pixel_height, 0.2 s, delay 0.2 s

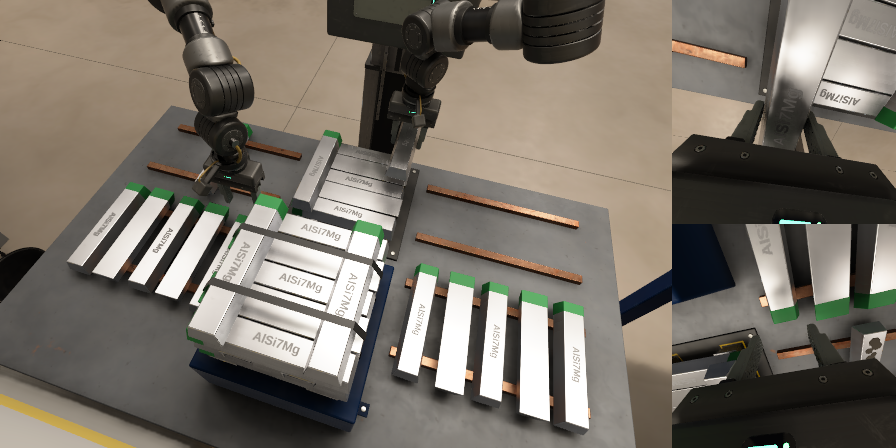R -197 682 521, 1 100 0, -96 1 29, 62. L 190 662 701, 0 100 0, -95 0 30, 54. Base. Camera 788, 2 83 56, 100 -2 0

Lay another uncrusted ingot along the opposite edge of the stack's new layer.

R242200106 L406139128500500500490 B593500497
